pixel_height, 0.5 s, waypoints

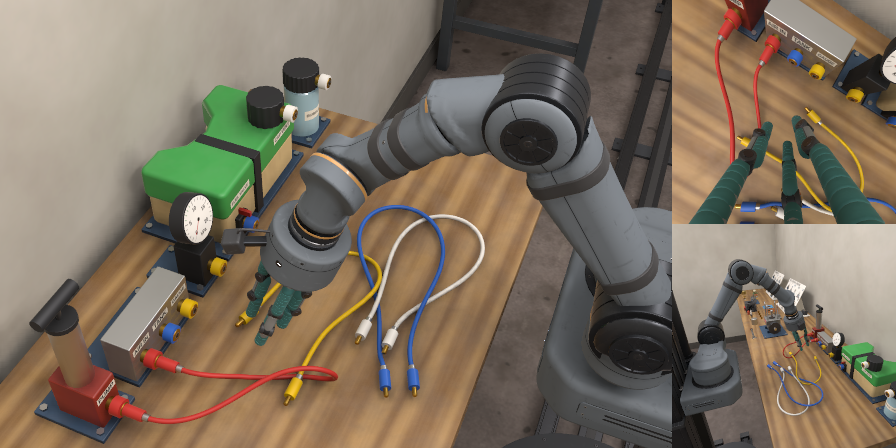R -84 910 714, -33 94 5, -72 -28 63, 36. Base. Camera 989, 1 71 70, 100 -1 0

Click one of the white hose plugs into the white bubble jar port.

R318305076523435496500 B500500500
